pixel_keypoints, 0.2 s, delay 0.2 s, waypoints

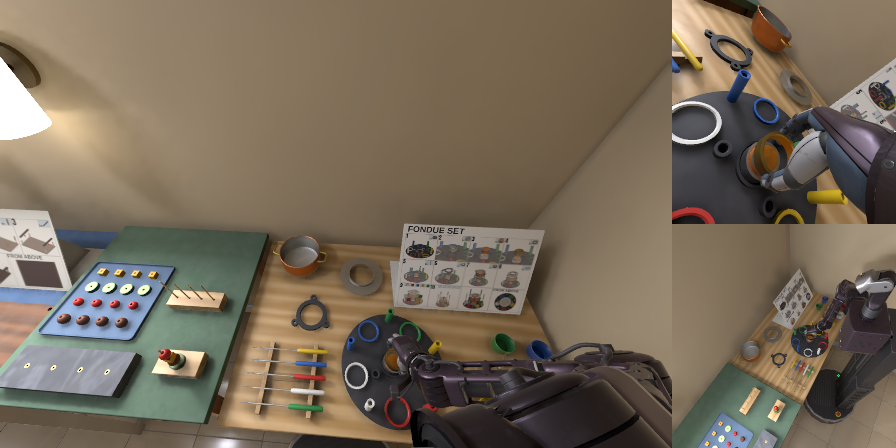R 166 367 677, 0 68 73, -21 -71 67, 52, tips 13 5 105, 20 70 105, 5 70 105, -8 35 48, -18 34 43. Base. Head -17 47. Camera 824, 0 -68 -73

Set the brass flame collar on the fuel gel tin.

R567676508563714514555681500t501516499i499491499m500491499r500500500l500500500 B500500499
